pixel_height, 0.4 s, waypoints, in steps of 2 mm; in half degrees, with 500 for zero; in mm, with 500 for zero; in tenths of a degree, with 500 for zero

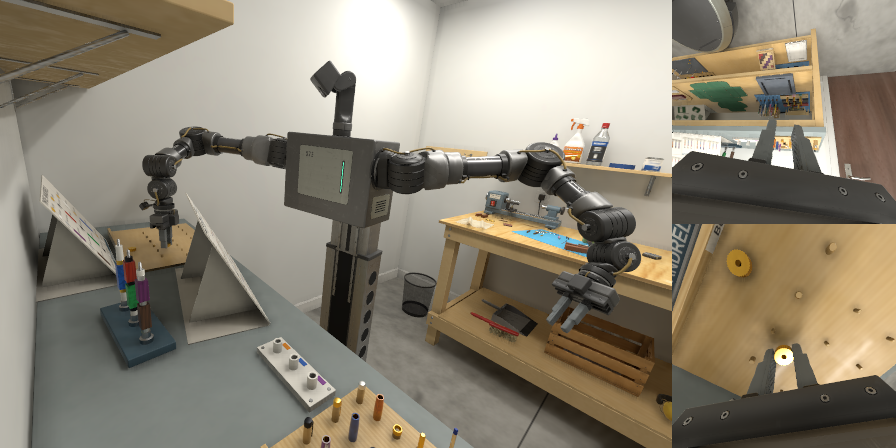R -595 440 1066, 0 100 0, -1 0 100, 24. L 557 366 613, -61 74 -28, 35 -7 -93, 22. Base. Camera 1341, 3 28 96, 100 -9 0

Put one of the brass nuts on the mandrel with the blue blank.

R145241482501444493492 L559322487500500500500 B500500500
